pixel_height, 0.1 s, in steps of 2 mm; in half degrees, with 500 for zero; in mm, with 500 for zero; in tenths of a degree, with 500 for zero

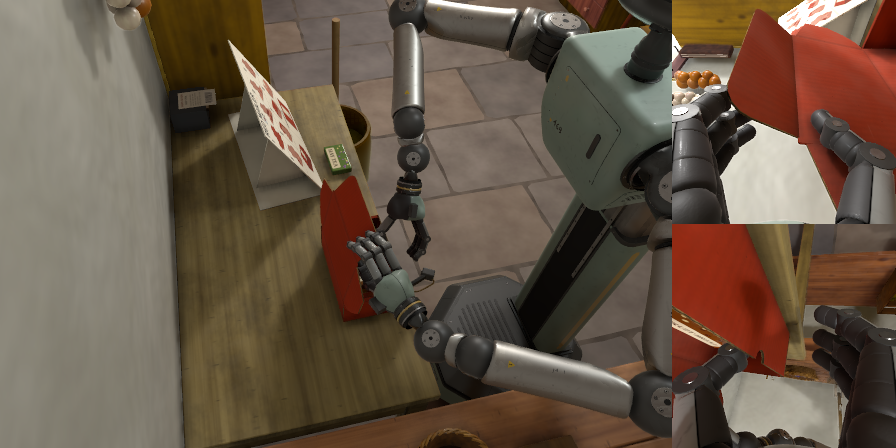R 165 1057 728, -10 79 -60, 98 20 10, 53, tips 0 -36 145, 23 35 146, 0 35 147, -23 35 146. L 58 886 602, -56 0 83, -6 100 -4, 52, tips 0 35 144, 23 -38 147, 0 -35 147, -23 -35 147. Base. Camera 1961, 1 79 61, 100 -1 0

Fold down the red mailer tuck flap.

R399250452500500500501t500500500i500500500m500501500r500500500 L363258527485511534502t500501501i500503500m500500500r500500500 B500500500
